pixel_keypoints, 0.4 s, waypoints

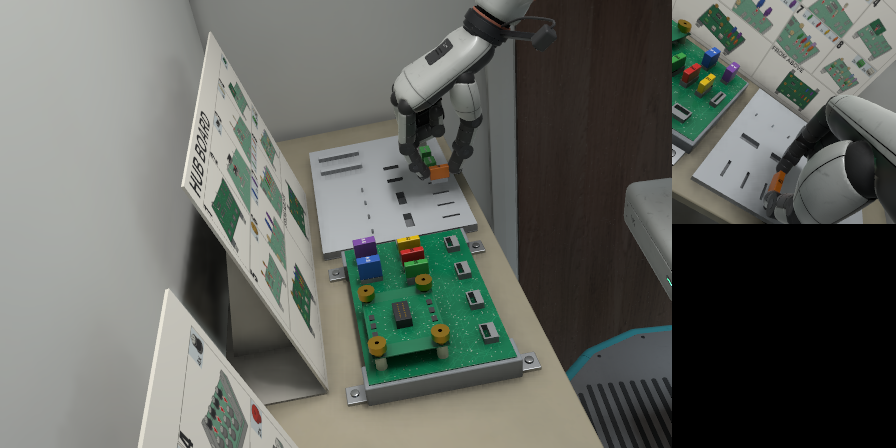R 150 -87 984, 14 81 57, -99 17 0, 11, tips 22 43 176, 22 88 178, 10 63 90, -14 59 80, -31 59 73. Camera 561, -17 -81 -57

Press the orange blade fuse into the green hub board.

R594297491605409491592412491t501509498i501491498m500501499r500502499l500500500
